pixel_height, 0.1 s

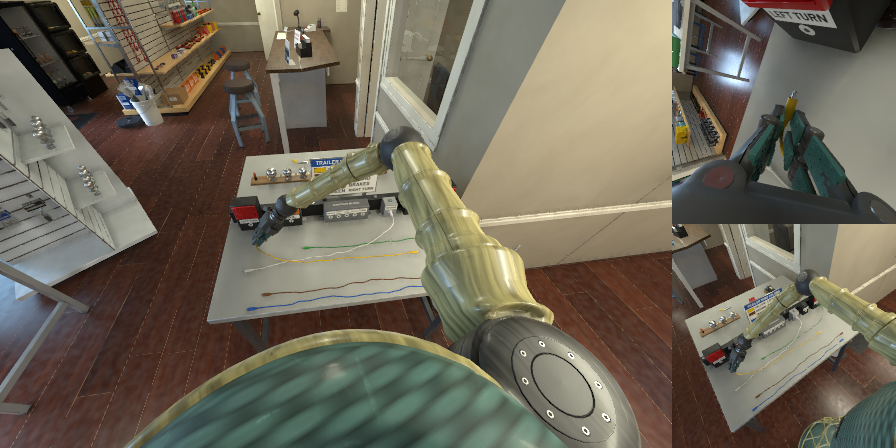R -343 782 627, -66 74 -14, 71 67 21, 11. Base. Camera 843, 0 74 68, 100 0 0

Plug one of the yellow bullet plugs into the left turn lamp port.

R254236057495511505489 B500500500
